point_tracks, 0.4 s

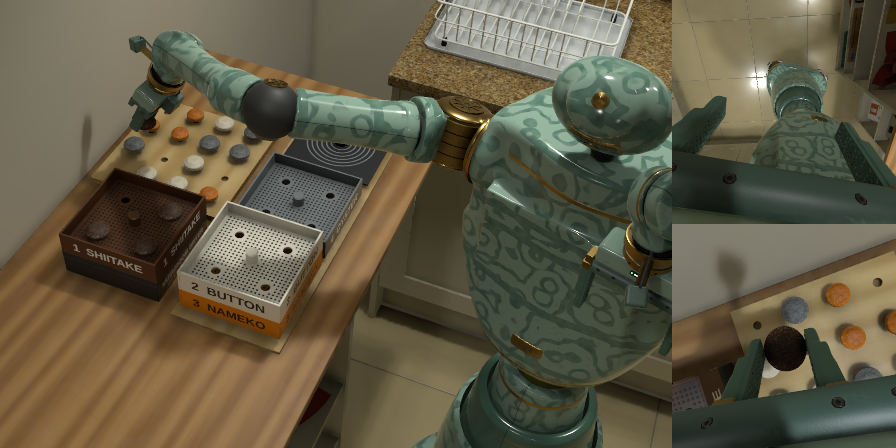R -370 -205 1869, -44 46 77, 49 -60 63, 41. L 368 123 1243, -5 70 71, -78 -46 41, 110. Base. Camera 1327, 5 -71 -71
0: (162.1, 81.1, 1.776)
1: (133.4, 125.0, 1.850)
2: (152.6, 108.2, 1.888)
10: (648.0, 255.5, 1.158)
11: (577.3, 294.1, 1.269)
12: (669.3, 345.4, 1.216)
base: (0.000, 0.000, 0.000)

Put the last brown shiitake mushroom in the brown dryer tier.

0: (149.8, 106.3, 1.696)
1: (120.5, 152.9, 1.767)
2: (138.2, 134.4, 1.805)
10: (648.1, 255.6, 1.158)
11: (577.3, 294.0, 1.269)
12: (669.3, 345.4, 1.216)
base: (0.000, 0.000, 0.001)
